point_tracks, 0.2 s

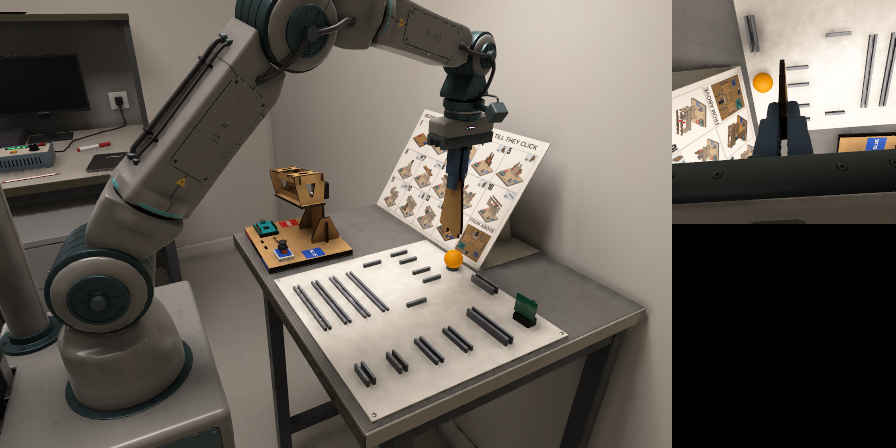R 224 -79 825, 2 90 43, -90 21 -39, 5. Base. Camera 1370, -1 -90 -43
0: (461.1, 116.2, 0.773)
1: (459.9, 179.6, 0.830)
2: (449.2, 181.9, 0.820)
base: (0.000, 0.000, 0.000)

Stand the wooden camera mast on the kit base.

0: (431.1, 100.8, 0.780)
1: (430.4, 165.0, 0.835)
2: (421.7, 166.6, 0.828)
